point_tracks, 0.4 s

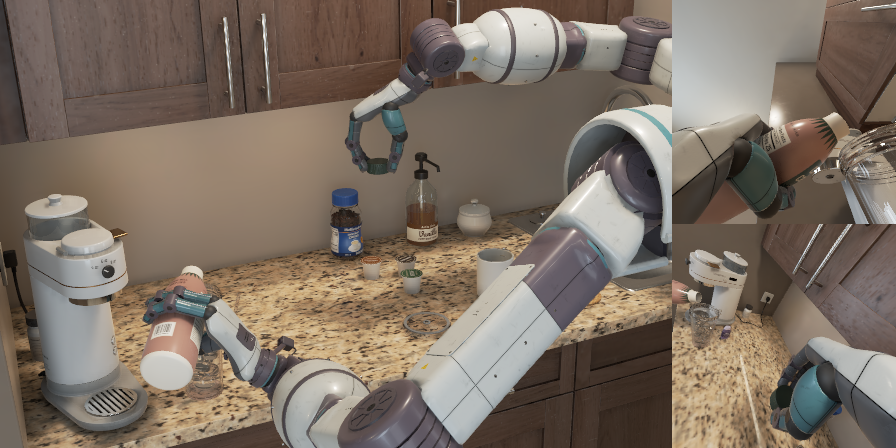R 80 -120 1724, 5 93 37, -92 -10 38, 34, tips 23 29 153, 31 82 154, 6 83 154. L -287 162 1441, -99 -1 14, 8 79 60, 40, tips 21 -30 151, 29 -95 152, 5 -85 152. Camera 867, -4 -93 -36
0: (374.3, 100.8, 1.680)
1: (389.1, 162.2, 1.714)
2: (363.2, 160.0, 1.734)
3: (0.023, 0.029, 0.153)
4: (0.031, 0.082, 0.154)
5: (0.006, 0.083, 0.154)
10: (230.3, 324.5, 1.425)
11: (162.1, 335.7, 1.459)
12: (154.9, 309.0, 1.424)
13: (0.021, -0.030, 0.151)
14: (0.029, -0.095, 0.152)
15: (0.005, -0.085, 0.152)

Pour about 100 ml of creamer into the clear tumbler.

0: (374.7, 100.6, 1.680)
1: (385.9, 161.7, 1.717)
2: (367.1, 160.1, 1.731)
3: (0.028, 0.072, 0.137)
4: (0.029, 0.054, 0.143)
5: (0.007, 0.069, 0.149)
10: (230.3, 322.2, 1.422)
11: (161.1, 330.9, 1.452)
12: (155.9, 310.1, 1.427)
13: (0.026, -0.069, 0.139)
14: (0.029, -0.068, 0.148)
15: (0.006, -0.078, 0.150)
